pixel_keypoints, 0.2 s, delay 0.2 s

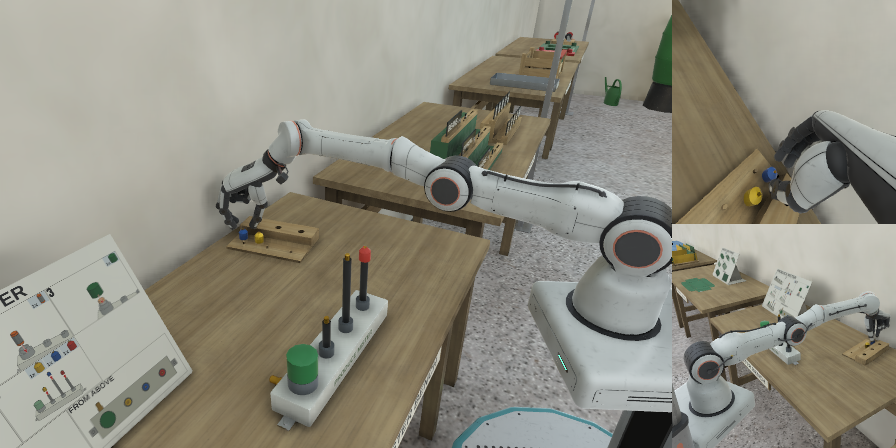R -256 -7 1341, -8 82 57, -99 -10 0, 31, tips 21 40 176, 33 92 178, 9 92 178, -14 57 94, -30 55 85. Base. Camera 697, 1 -88 -48

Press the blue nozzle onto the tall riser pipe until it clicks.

R406452510414507509400506510t500502500i500498500m500498500r500500500l500500500 B500500500
